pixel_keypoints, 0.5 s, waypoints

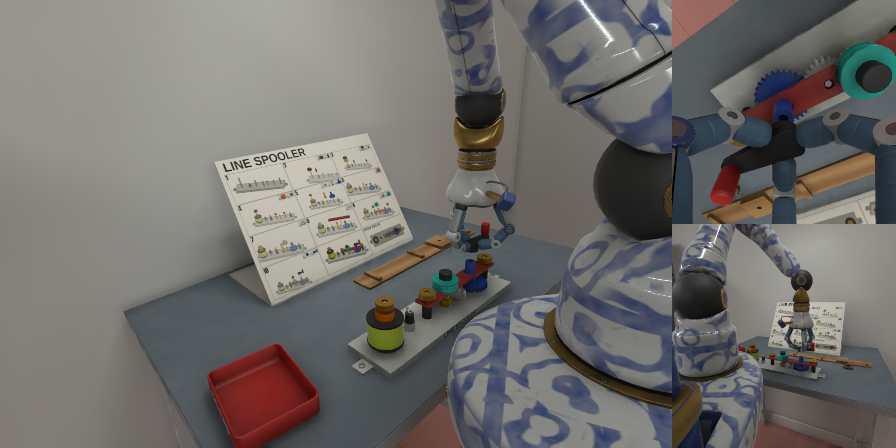R 243 44 671, 7 93 35, -94 -5 34, 21, tips 0 -18 131, 15 9 130, -16 10 131. Base. Camera 1185, -8 -94 -35

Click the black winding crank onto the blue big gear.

R636452511640547514625546507t500508495i490494493m510493494 B500500500
